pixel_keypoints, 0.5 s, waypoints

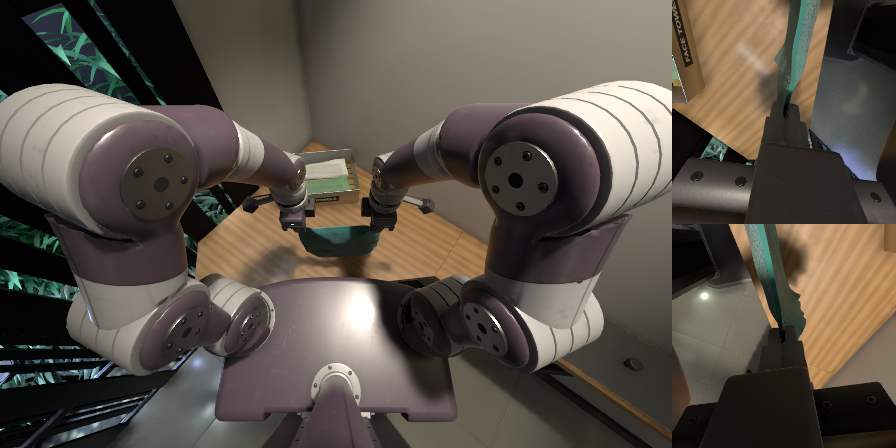R 103 6 638, 0 45 89, 1 -89 45, 4. L -92 6 638, 0 45 89, -1 89 -45, 4. Base. Head 0 63. Camera 1665, 0 -45 -89

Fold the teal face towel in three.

R547466499539506502538498496 L456465499463506501464498496 B494524572
